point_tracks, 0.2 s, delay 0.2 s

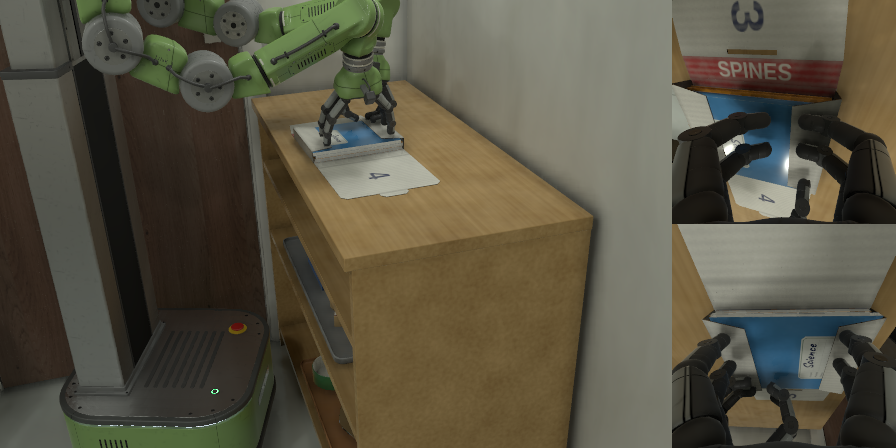R 43 -196 1534, 1 75 66, -96 20 -22, 122, tips 18 -68 146, 18 70 146, -18 68 147, -18 -68 147. L 56 -225 1625, -12 95 29, 95 3 32, 26, tips 18 21 130, 18 -21 131, -18 -21 131, -18 21 130. Base. Camera 545, -5 -90 -44
0: (356.7, 77.8, 1.455)
1: (388.0, 123.1, 1.550)
2: (323.2, 134.7, 1.519)
3: (0.018, -0.068, 0.146)
4: (0.018, 0.070, 0.146)
5: (-0.018, 0.068, 0.147)
6: (-0.018, -0.068, 0.147)
10: (367.8, 65.5, 1.590)
11: (370.1, 121.3, 1.632)
12: (350.4, 119.8, 1.617)
13: (0.018, 0.021, 0.130)
14: (0.018, -0.021, 0.131)
15: (-0.018, -0.021, 0.131)
16: (-0.018, 0.021, 0.130)
base: (0.000, 0.000, 0.000)

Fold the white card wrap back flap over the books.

0: (356.6, 80.7, 1.457)
1: (385.3, 125.1, 1.549)
2: (329.1, 137.1, 1.524)
4: (0.018, 0.045, 0.150)
5: (-0.018, 0.068, 0.146)
10: (368.1, 65.9, 1.591)
11: (370.5, 121.7, 1.633)
12: (350.5, 120.2, 1.618)
13: (0.019, 0.022, 0.131)
